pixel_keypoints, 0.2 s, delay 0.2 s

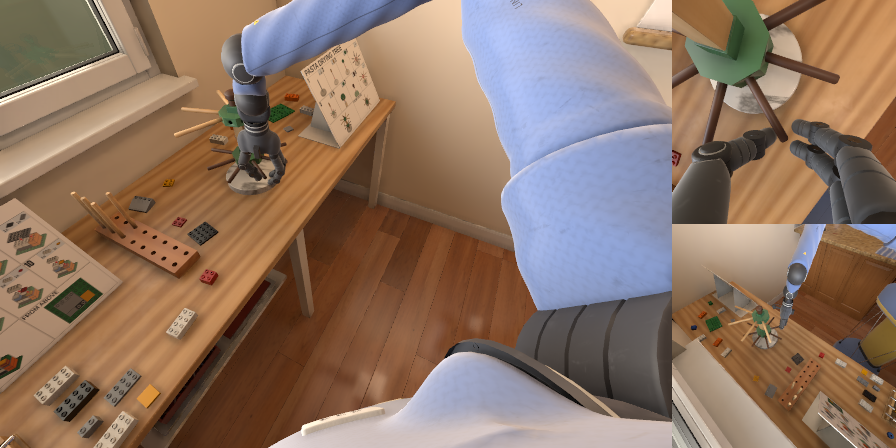R -216 -147 897, -9 54 84, 100 5 8, 18, tips 0 -21 176, 15 19 178, -15 19 178. Base. Camera 689, 0 -65 -76

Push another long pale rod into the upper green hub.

R421384497419427498434429497t500500500i500501500m500501500 B500500500
